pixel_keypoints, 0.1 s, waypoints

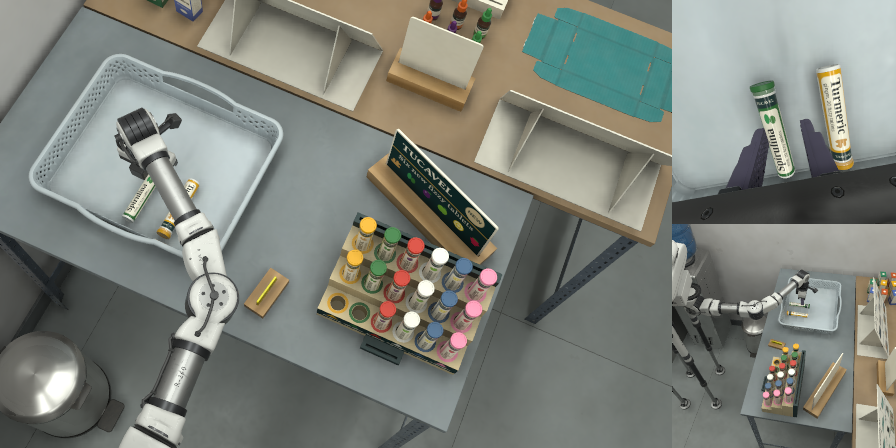R -396 -108 1681, -8 33 94, 90 43 -7, 35. Base. Camera 2494, 7 -37 -93

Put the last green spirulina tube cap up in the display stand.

R304379505303409504325425503 B500500500
